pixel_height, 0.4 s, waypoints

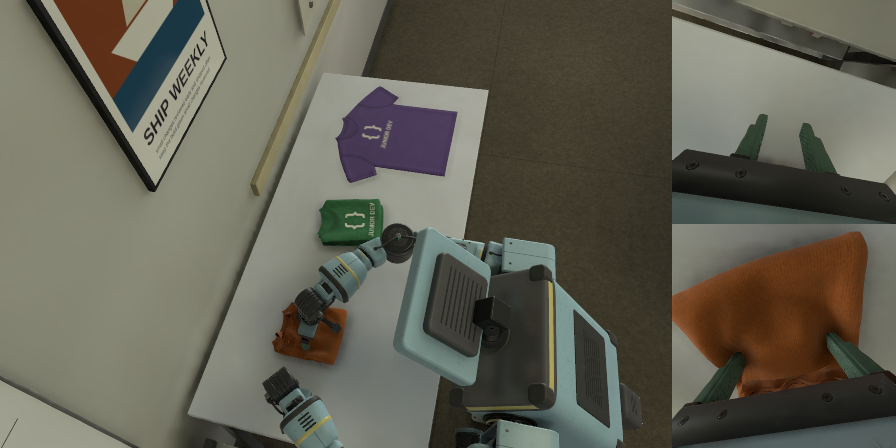R -240 1611 672, -12 99 3, -30 0 -95, 106. L -274 1541 423, -1 100 4, -98 -2 21, 43. Base. Camera 1638, -9 83 55, 99 10 0

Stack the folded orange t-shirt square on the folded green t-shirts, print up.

R316328024498513496500
